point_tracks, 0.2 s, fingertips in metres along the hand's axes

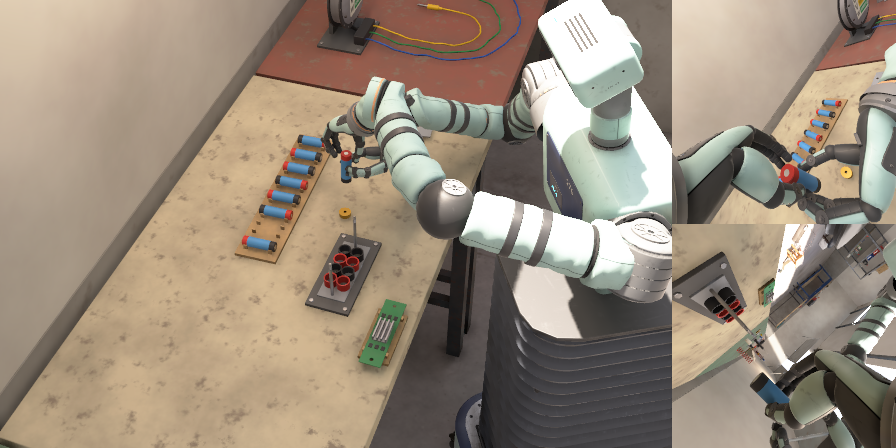R 25 -111 1834, -93 28 -23, 36 66 -66, 16, tips 12 24 104, 17 52 106, 4 52 105. L 20 -135 1811, 5 70 72, 81 39 -43, 29, tips 12 -19 105, 18 -60 105, 4 -61 106. Base. Camera 1422, -5 -70 -71
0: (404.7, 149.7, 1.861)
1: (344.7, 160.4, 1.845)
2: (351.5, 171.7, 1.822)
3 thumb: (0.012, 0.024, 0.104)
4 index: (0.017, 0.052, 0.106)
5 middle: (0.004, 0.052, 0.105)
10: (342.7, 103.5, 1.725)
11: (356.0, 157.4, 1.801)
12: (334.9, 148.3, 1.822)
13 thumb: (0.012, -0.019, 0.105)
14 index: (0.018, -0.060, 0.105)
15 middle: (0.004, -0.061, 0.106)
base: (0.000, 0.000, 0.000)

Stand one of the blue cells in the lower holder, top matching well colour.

0: (404.7, 149.7, 1.861)
1: (346.1, 162.7, 1.840)
2: (350.0, 169.3, 1.827)
3 thumb: (0.014, 0.044, 0.097)
4 index: (0.016, 0.037, 0.101)
5 middle: (0.003, 0.046, 0.102)
10: (342.4, 104.4, 1.725)
11: (353.5, 157.3, 1.802)
12: (336.9, 150.1, 1.819)
13 thumb: (0.012, -0.023, 0.105)
14 index: (0.018, -0.055, 0.105)
15 middle: (0.004, -0.055, 0.106)
